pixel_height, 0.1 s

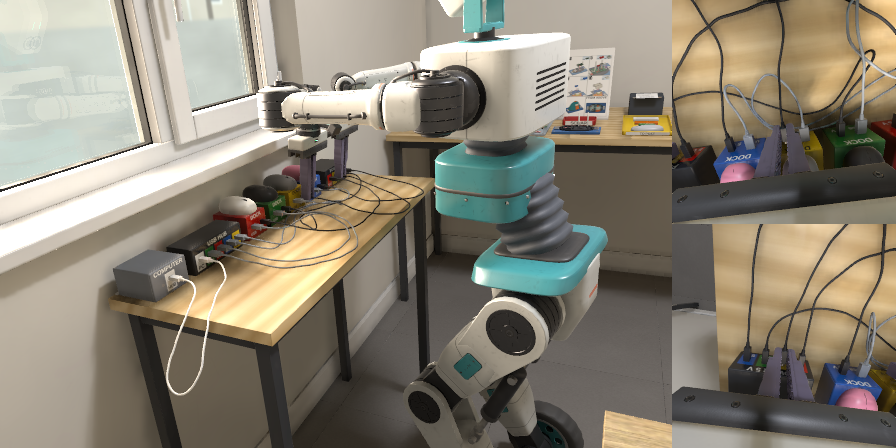R -25 428 1558, -11 99 6, -45 0 -89, 10. L -114 431 1376, -11 99 5, -45 -1 -89, 10. Base. Camera 471, -3 36 93, 100 9 0

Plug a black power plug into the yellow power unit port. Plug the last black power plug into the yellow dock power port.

R335172042502500503490 L301194038502500503490 B500500500
